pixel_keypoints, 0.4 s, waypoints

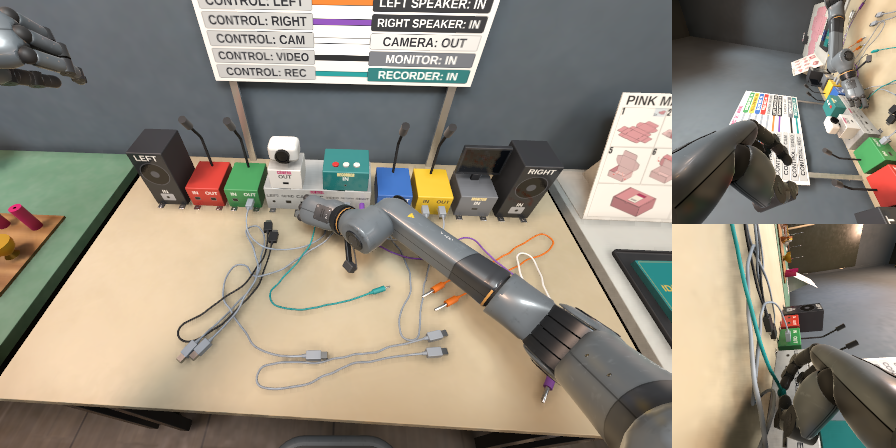R -49 -29 766, -2 -14 99, -96 -29 -6, 0, tips 17 36 108, 25 58 110, 6 45 63, -14 43 57. L -394 -213 437, 5 -13 99, -95 30 9, 11, tips 16 -27 124, 25 -65 125, 6 -43 75, -13 -40 67. Base. Head 0 50. Camera 600, 0 -64 -77

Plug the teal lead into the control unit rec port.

R477485509483479507476476507t505519488i499480486m500500500r500500500 L130218501217285501238272500t500500500i500500500m500500500r500500499 B500500500
